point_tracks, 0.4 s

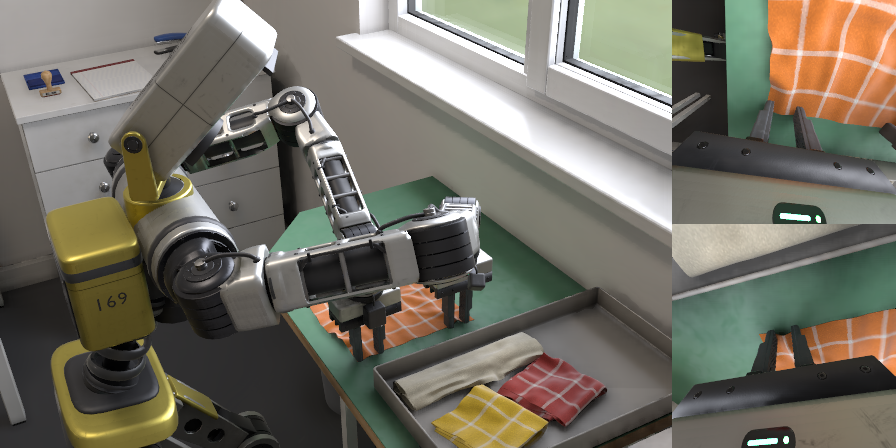R 214 166 1405, 5 86 51, -90 26 -35, 21. L 55 212 1342, 8 86 51, 90 -28 33, 29. Base. Camera 875, -5 -86 -50
0: (457.3, 259.9, 1.345)
1: (465.3, 313.2, 1.412)
2: (445.8, 320.1, 1.398)
10: (362.9, 290.6, 1.280)
11: (380.0, 343.3, 1.350)
12: (354.5, 353.0, 1.334)
base: (0.000, 0.000, 0.000)

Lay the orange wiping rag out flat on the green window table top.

0: (459.2, 260.3, 1.347)
1: (468.3, 313.1, 1.415)
2: (446.5, 320.9, 1.399)
10: (358.3, 292.7, 1.279)
11: (377.9, 344.6, 1.350)
12: (347.7, 356.1, 1.331)
